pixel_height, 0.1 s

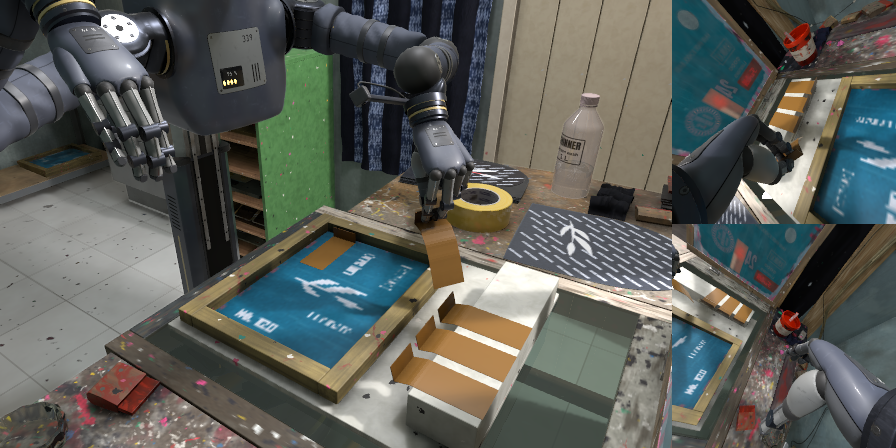R -225 201 541, 0 100 0, 72 0 -69, 96, tips 15 -12 123, 21 106 124, 4 106 125, -13 107 122, -28 104 102. L 141 370 708, 1 100 0, -28 0 96, 0, tips 15 -38 124, 24 -50 125, 5 -49 125, -10 -42 56, -22 -42 51. Base. Camera 538, -1 48 88, 100 1 0

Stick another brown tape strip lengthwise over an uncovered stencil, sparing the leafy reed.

R136150338 L414209164500518501500t501488496i498506497m500506497r500500500l500500500 B500500500
